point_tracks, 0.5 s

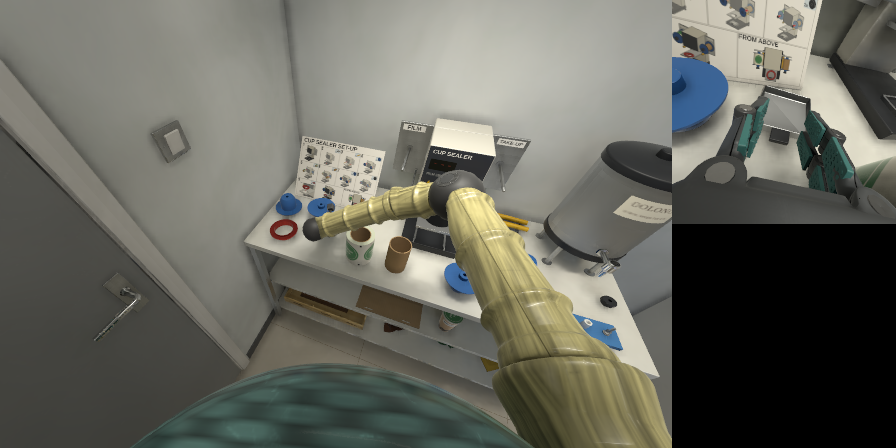R 38 -14 1082, 50 -14 86, 81 42 -40, 49. Base. Camera 841, 0 -70 -72
0: (329.5, 223.8, 0.979)
1: (337.2, 216.6, 1.096)
2: (350.4, 223.1, 1.068)
base: (0.000, 0.000, 0.000)

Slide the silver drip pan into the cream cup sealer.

0: (332.7, 229.4, 1.012)
1: (339.6, 221.7, 1.129)
2: (352.5, 228.1, 1.101)
